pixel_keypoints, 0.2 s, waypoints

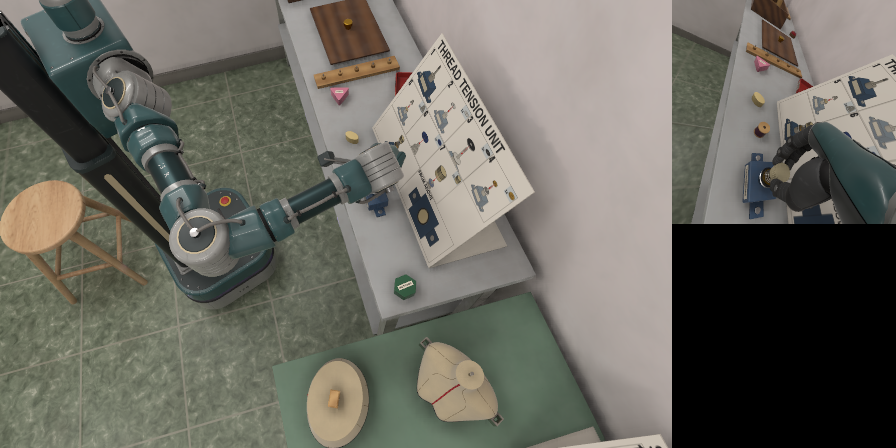R 91 -103 940, 4 45 89, 23 -87 44, 15, tips 15 31 124, 25 60 126, 6 62 126, -10 41 58, -21 40 53. Base. Camera 1690, -5 -45 -89

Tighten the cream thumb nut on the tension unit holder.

R540384499536436504541427495t502519494i497487495m500489496r500501498l500500499 B500500500
